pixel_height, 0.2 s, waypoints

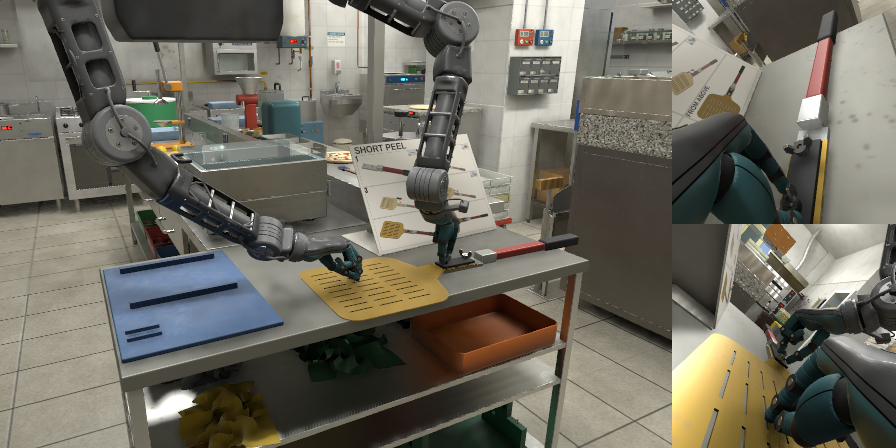R 32 472 1096, 54 84 5, 80 -53 29, 0, tips 15 51 122, 25 53 126, 6 54 127, -10 42 59. L 258 449 1158, 0 100 1, -51 1 -86, 9, tips 14 -30 124, 15 -63 125, 7 -44 74, -10 -40 66. Base. Camera 484, 0 30 95, 100 1 0

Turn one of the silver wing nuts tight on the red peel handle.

R349279002499499504500t501497499i498494498m500494497r500500500 L444251044500438499501t501500500i499499501m500500500r500500500 B500500500
